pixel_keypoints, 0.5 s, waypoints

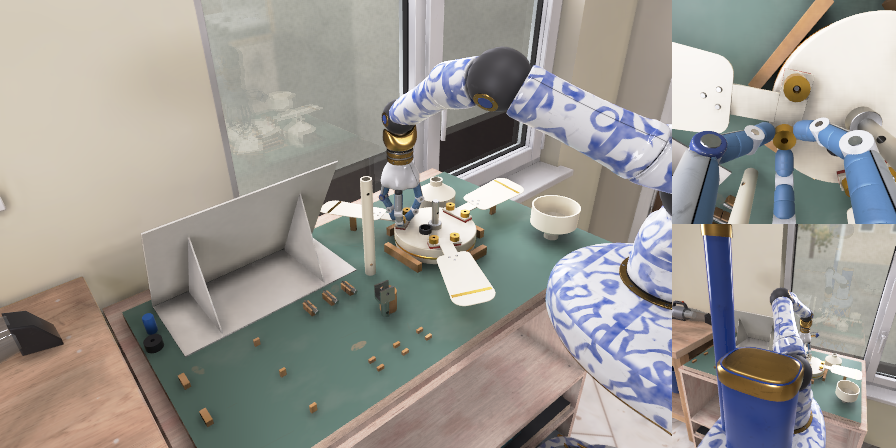R 155 -16 1216, 8 85 52, 74 30 -60, 21, tips 0 -18 146, 18 8 146, -15 9 146. Base. Camera 733, -8 -85 -52

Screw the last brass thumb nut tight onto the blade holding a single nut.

R563421500554489493573488508t500499499i500501499m498501500 B500500500
